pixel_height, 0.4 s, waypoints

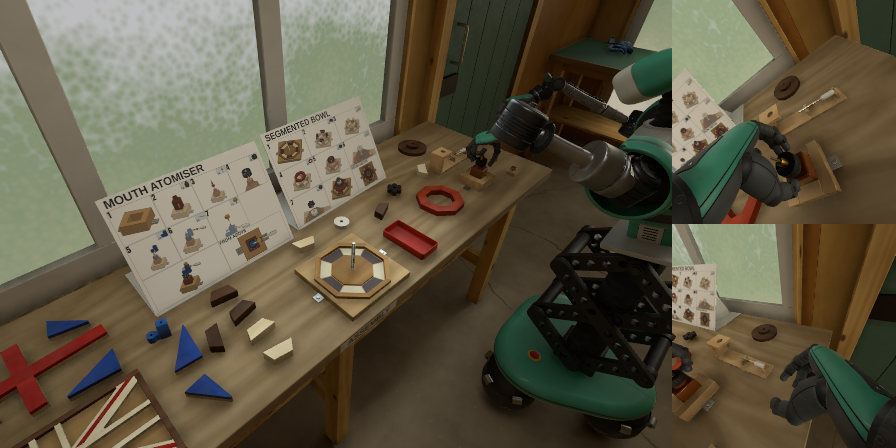R 649 661 1431, -40 76 -51, -79 0 61, 16, tips 15 26 125, 15 69 126, 6 44 74, -10 40 66, -21 39 60. L 512 696 1215, 0 100 1, 77 0 -64, 44, tips 15 -17 124, 24 -75 125, 7 -76 125, -10 -40 66, -22 -39 60. Base. Camera 789, 1 63 78, 100 -1 0

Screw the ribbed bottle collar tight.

R503123128500500500499t500500500i500500500m500499500r500500500l500500500 L481159094499403500499t500500500i500501500m500500500r500500500l500500500 B500500500
